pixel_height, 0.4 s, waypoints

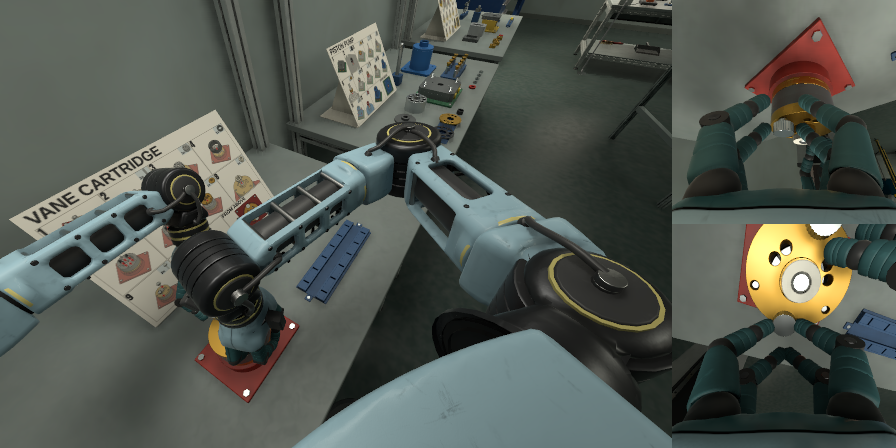R -122 460 139, 0 100 0, 20 0 98, 17, tips 18 -16 130, 19 17 130, -19 6 130, -19 -4 131. L -220 469 205, 14 88 -45, 96 0 28, 28, tips 19 23 131, 19 -22 131, -19 -23 131, -19 22 131. Base. Camera 574, 0 76 65, 100 0 0

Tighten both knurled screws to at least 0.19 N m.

R261338114500501500486t500524488i496464477m500467475r500534473 L211305105500429500501t500500500i500500500m500500500r500501500 B500500500
